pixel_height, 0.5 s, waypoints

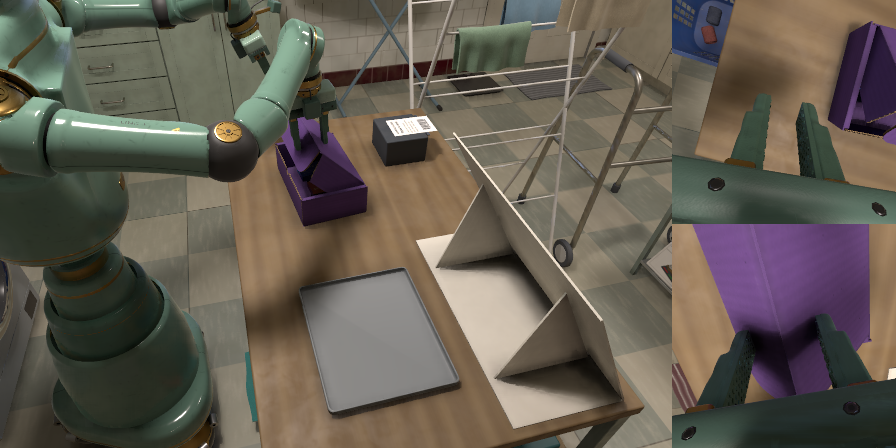R -55 559 871, 5 100 2, 94 -5 34, 49. L -162 523 1103, 33 94 11, 33 0 -94, 22. Base. Camera 726, 0 68 74, 100 0 0

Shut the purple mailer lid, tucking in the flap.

R310143158511500472494 L269075203501500500500 B500500500
